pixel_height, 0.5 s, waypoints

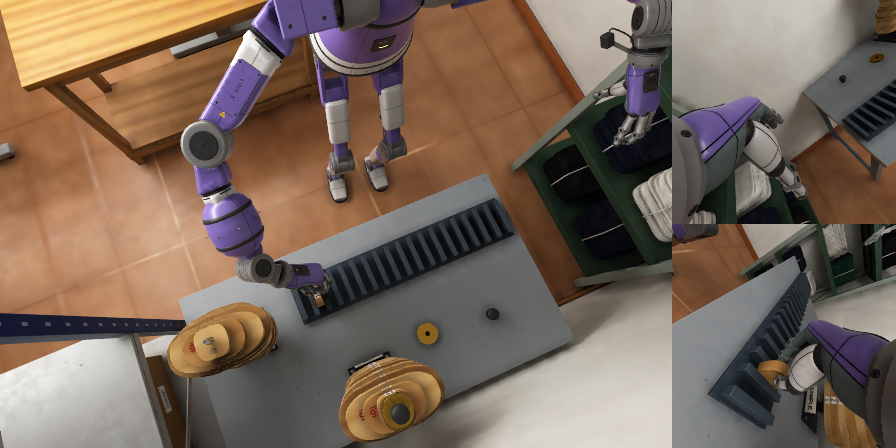R -56 1128 91, 19 87 -46, 92 0 39, 13, tips 15 32 124, 23 60 126, 6 60 125, -10 40 64. L 609 864 451, 0 100 0, -28 0 96, 96, tips 15 12 123, 21 -106 124, 4 -106 125, -13 -107 122. Base. Camera 1187, 0 97 23, 100 0 0

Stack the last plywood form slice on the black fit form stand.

R311281105494487511487t503525491i498486495m499489494r500500495 L608117323500500500500 B500500500
